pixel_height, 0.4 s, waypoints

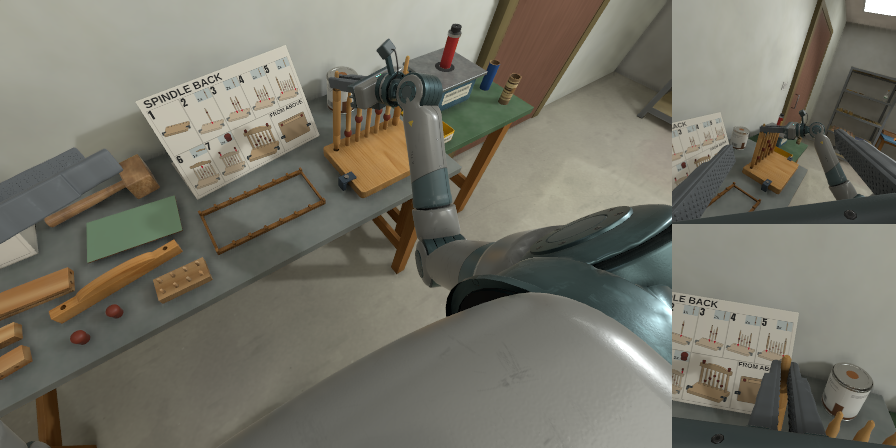R 2 449 745, -63 33 70, 74 0 67, 9. L -279 249 252, 58 7 81, 75 -44 -50, 128. Base. Camera 706, 0 83 56, 100 0 0

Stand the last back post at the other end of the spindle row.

R335080257500500500491 L085162457 B500500500
